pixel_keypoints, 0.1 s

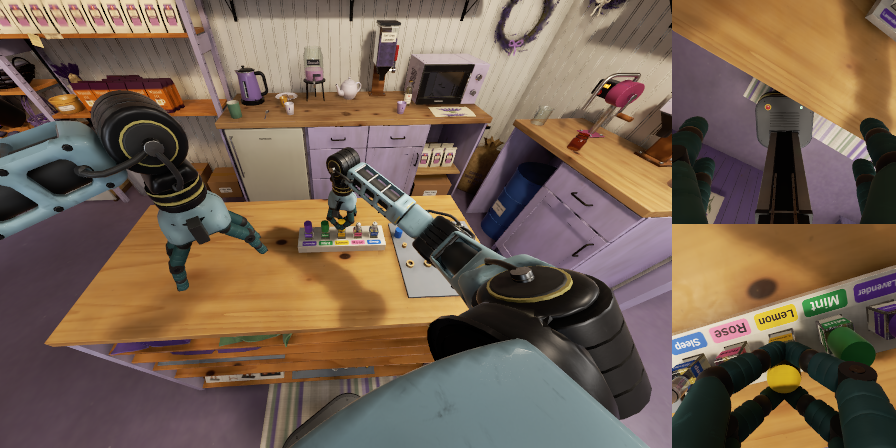R 19 -5 740, 0 69 73, -97 -18 17, 0, tips 19 -4 130, 19 6 131, -19 6 130, -19 -5 130. L -199 58 390, 0 68 73, 84 -39 37, 112, tips 19 66 131, 19 -66 131, -19 -66 131, -19 66 131. Head -33 47. Camera 637, 0 -69 -73

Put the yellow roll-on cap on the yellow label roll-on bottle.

R505456505509500501501495508t499491501i500507501m500508501r500492501 L353472502422524501344575501
